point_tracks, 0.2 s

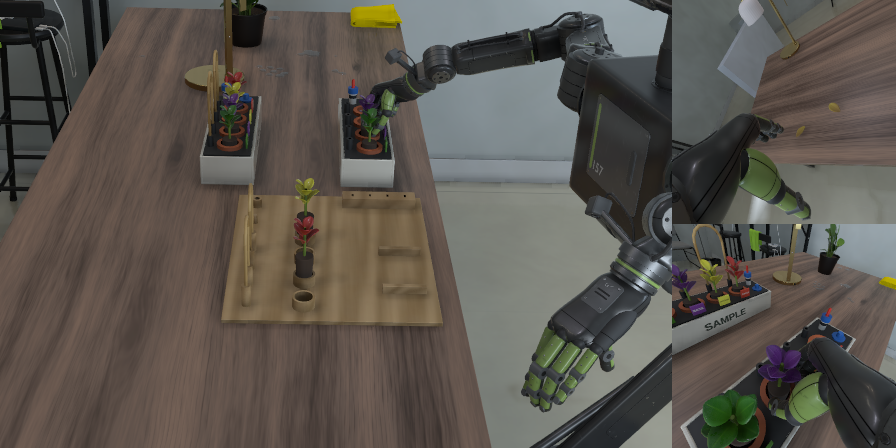R 74 -217 2268, -45 86 24, -42 -44 79, 19, tips 15 22 125, 15 68 126, 7 44 64, -10 42 57, -21 41 52. L 280 182 1225, -3 87 49, 87 -21 44, 96, tips 15 12 123, 21 -106 124, 4 -106 125, -13 -107 122, -28 -104 102. Base. Camera 1008, 3 -87 -49
0: (393.3, 76.7, 2.239)
1: (372.2, 128.4, 2.252)
2: (364.3, 122.0, 2.283)
3: (0.015, 0.022, 0.125)
4: (0.015, 0.068, 0.126)
5: (0.007, 0.044, 0.064)
6: (-0.010, 0.042, 0.057)
7: (-0.021, 0.041, 0.052)
10: (584.8, 291.0, 1.167)
11: (605.9, 362.1, 1.251)
12: (531.3, 389.2, 1.199)
13: (0.015, 0.012, 0.123)
14: (0.021, -0.106, 0.124)
15: (0.004, -0.106, 0.125)
16: (-0.013, -0.107, 0.122)
17: (-0.028, -0.104, 0.102)
base: (0.000, 0.000, 0.000)

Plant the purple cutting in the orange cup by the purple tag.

0: (393.4, 76.6, 2.239)
1: (373.2, 129.1, 2.248)
2: (363.5, 121.2, 2.287)
3: (0.015, 0.015, 0.125)
4: (0.015, 0.078, 0.126)
5: (0.007, 0.044, 0.067)
6: (-0.010, 0.042, 0.059)
7: (-0.021, 0.040, 0.054)
10: (584.9, 291.0, 1.167)
11: (606.0, 362.1, 1.251)
12: (531.4, 389.2, 1.199)
